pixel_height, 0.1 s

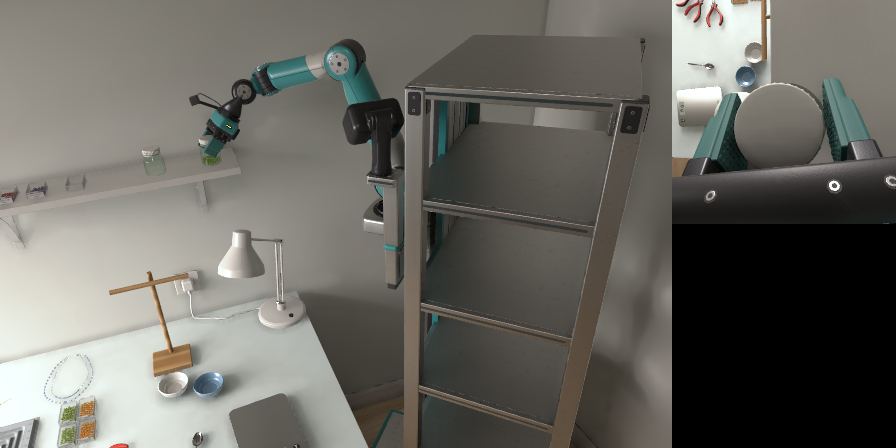R -396 505 1395, -61 74 -29, -44 0 90, 55. Camera 1171, -3 49 87, 100 6 0

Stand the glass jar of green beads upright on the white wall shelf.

R206149656500503500490
